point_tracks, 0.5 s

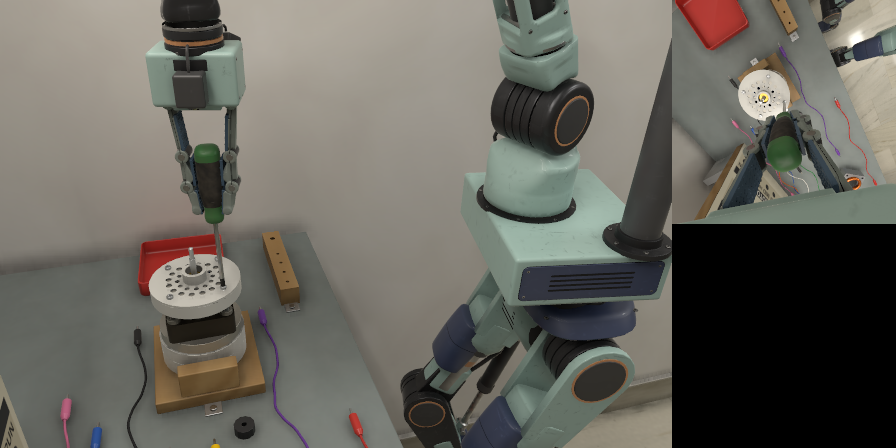R -152 -35 746, 0 87 50, 100 0 -1, 26. Base. Camera 642, 0 -86 -51
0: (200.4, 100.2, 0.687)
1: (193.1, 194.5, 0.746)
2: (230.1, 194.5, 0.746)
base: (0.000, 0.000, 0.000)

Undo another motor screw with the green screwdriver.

0: (198.8, 102.9, 0.687)
1: (204.9, 200.2, 0.739)
2: (214.6, 193.5, 0.755)
